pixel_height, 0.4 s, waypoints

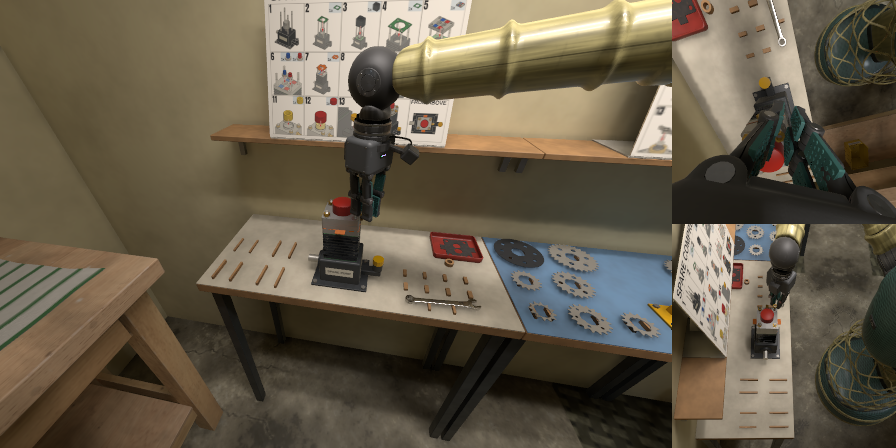R 60 273 451, -1 100 0, -67 0 -74, 12. Camera 509, 0 57 82, 100 0 0

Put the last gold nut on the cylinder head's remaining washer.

R364209231500500500488
